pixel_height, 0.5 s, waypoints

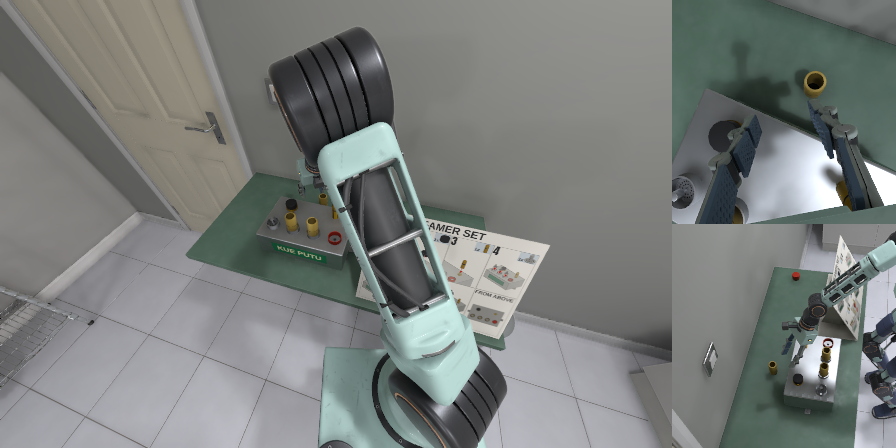R -85 543 618, -15 90 41, 93 0 36, 59. Camera 704, 0 76 65, 100 0 0

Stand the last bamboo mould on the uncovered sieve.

R322189105501509501500
